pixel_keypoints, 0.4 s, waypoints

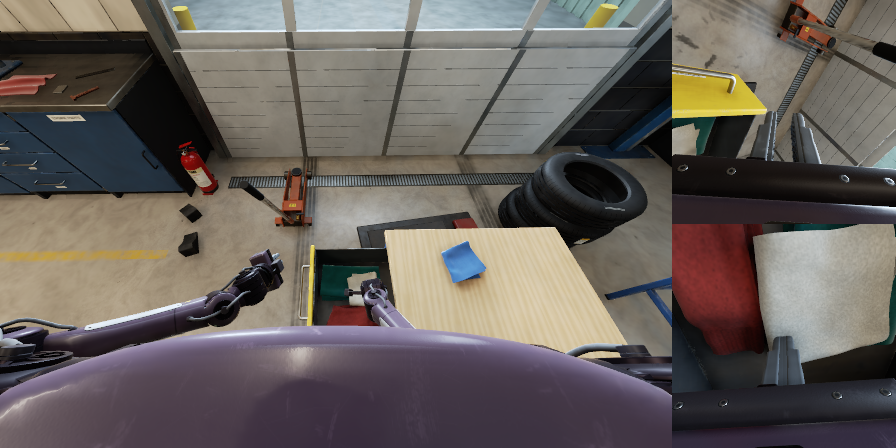R 152 307 924, 16 45 88, -3 -89 46, 0. L -195 119 756, 6 -17 98, -37 -92 -14, 15. Base. Head 0 58. Camera 1618, 0 -53 -85

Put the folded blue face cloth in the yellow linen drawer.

R537602484536616484536602491 L427573500 B500500500
